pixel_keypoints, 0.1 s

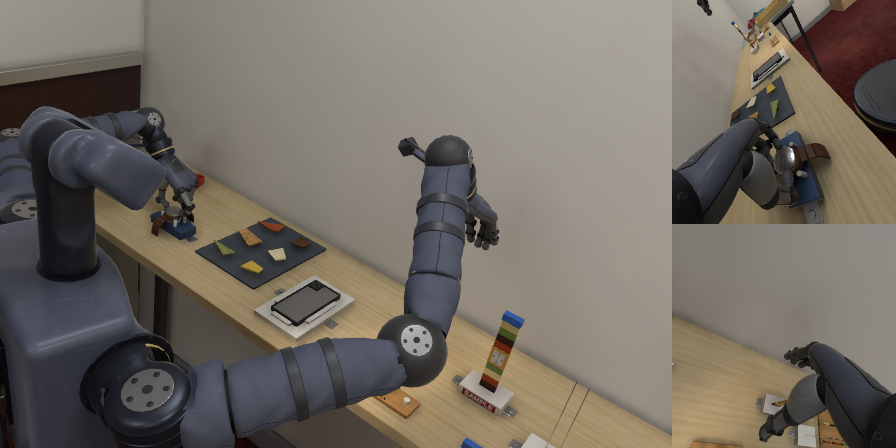R 211 38 1163, -16 86 49, 76 -20 61, 96, tips 15 -12 123, 21 106 124, 4 106 125, -13 107 122, -28 104 102. L -391 -27 1567, -16 85 50, -84 -38 38, 20, tips 16 -22 107, 17 -71 108, 6 -43 64, -10 -41 58, -21 -40 52. Camera 855, 16 -86 -49

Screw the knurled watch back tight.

R633442500 L341417500336479501341487500t500493497i501508497m500499498r500499498l500500500
